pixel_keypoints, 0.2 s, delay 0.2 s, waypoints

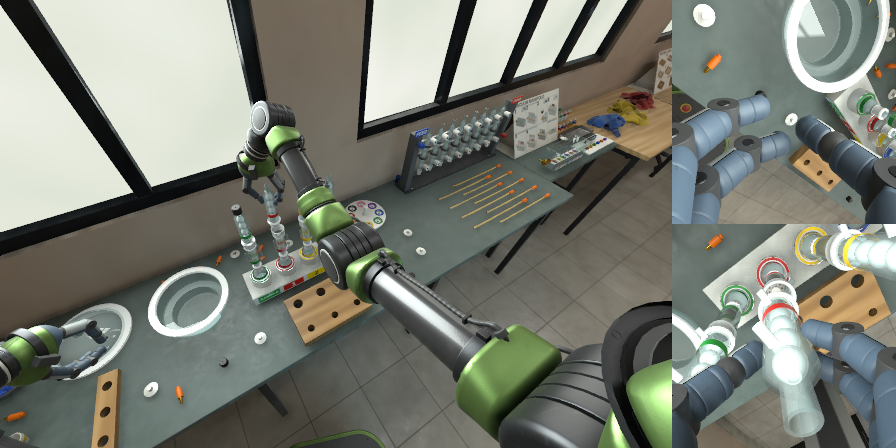R -190 -72 776, 8 67 74, 100 -8 -4, 21, tips 0 -19 144, 12 19 147, -12 20 147. L -486 250 557, 9 32 94, 22 -93 30, 9, tips 0 16 145, 12 -17 147, -12 -2 144. Base. Camera 1691, 0 -67 -74

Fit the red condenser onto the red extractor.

R420408503428461502437461503t500532482i500471486m500470486 L192694499262675497256692501t500500499i500500500m500500500 B500500500
